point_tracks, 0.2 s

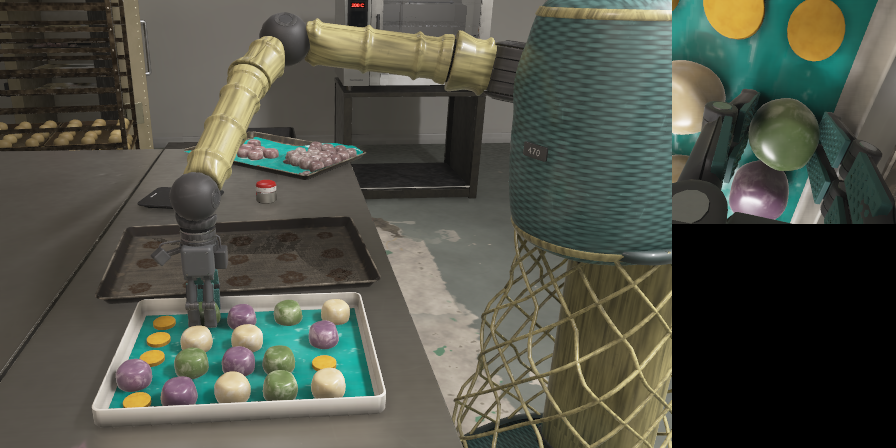R -251 165 1160, -1 93 37, -6 -37 93, 53. Base. Camera 614, 1 -93 -37
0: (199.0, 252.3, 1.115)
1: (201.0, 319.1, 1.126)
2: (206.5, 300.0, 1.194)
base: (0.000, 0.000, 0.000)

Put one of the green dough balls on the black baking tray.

0: (196.8, 235.8, 1.108)
1: (199.0, 302.9, 1.120)
2: (204.5, 285.3, 1.185)
